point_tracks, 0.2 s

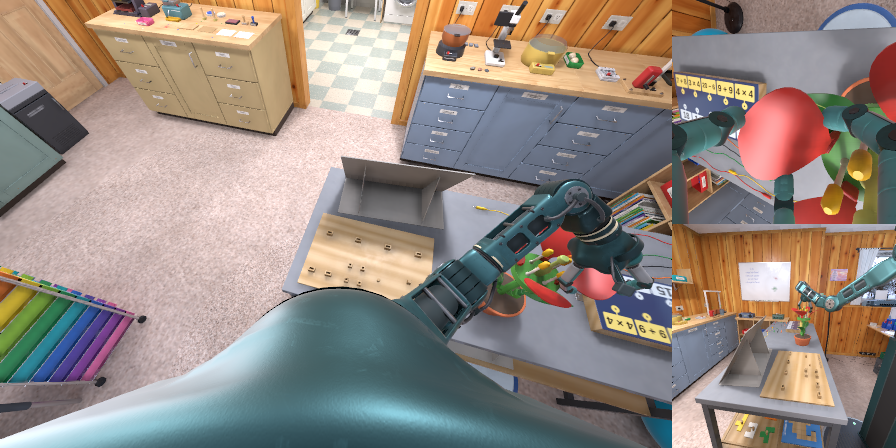R 569 124 541, 45 67 59, -59 -27 76, 71, tips 0 -44 152, 38 22 152, -38 22 152. Base. Camera 819, 0 -53 -85
0: (602.0, 245.9, 0.469)
1: (621.8, 288.7, 0.506)
2: (564.6, 270.3, 0.575)
3: (0.000, -0.044, 0.152)
4: (0.038, 0.022, 0.152)
5: (-0.038, 0.022, 0.152)
base: (0.000, 0.000, 0.000)

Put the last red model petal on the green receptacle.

0: (601.4, 246.2, 0.471)
1: (616.0, 287.3, 0.513)
2: (568.3, 271.9, 0.571)
3: (0.000, -0.031, 0.149)
4: (0.023, 0.011, 0.148)
5: (-0.021, 0.013, 0.148)
